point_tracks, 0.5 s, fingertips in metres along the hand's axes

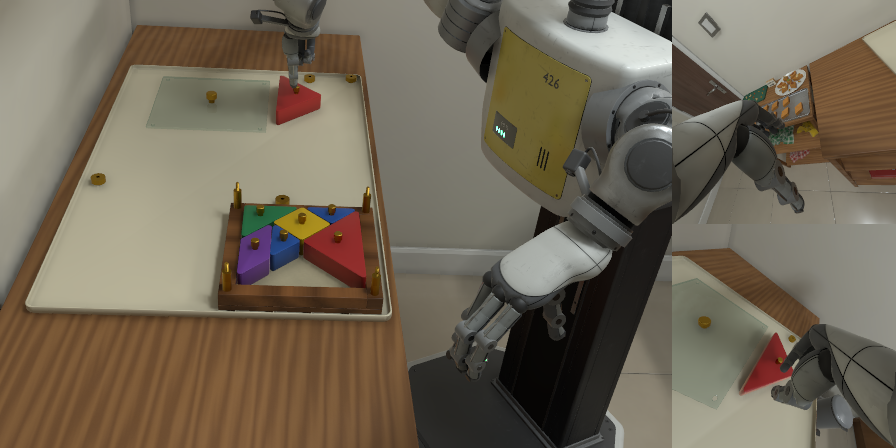R -88 -309 1664, -6 82 57, 1 -57 82, 14, tips 15 30 134, 16 72 136, 7 48 80, -11 43 71. L 185 124 853, -6 82 57, 90 -20 39, 104, tips 9 10 133, 25 -112 135, 6 -113 135, -11 -113 131. Base. Camera 810, 6 -82 -57
0: (294.5, 19.9, 1.596)
1: (292.3, 78.6, 1.650)
2: (293.2, 72.0, 1.678)
3 thumb: (0.015, 0.030, 0.134)
4 index: (0.016, 0.072, 0.136)
5 middle: (0.007, 0.048, 0.080)
6 ring: (-0.011, 0.043, 0.071)
10: (529.9, 248.6, 0.785)
11: (552.8, 323.9, 0.877)
12: (458.8, 353.4, 0.829)
13 thumb: (0.009, 0.010, 0.133)
14 index: (0.025, -0.112, 0.135)
15 middle: (0.006, -0.113, 0.135)
16 ring: (-0.011, -0.113, 0.131)
base: (0.000, 0.000, 0.000)

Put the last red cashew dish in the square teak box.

0: (297.3, 17.4, 1.663)
1: (292.9, 73.6, 1.719)
2: (298.3, 67.6, 1.746)
10: (529.5, 248.7, 0.785)
11: (552.5, 324.0, 0.877)
12: (458.5, 353.6, 0.829)
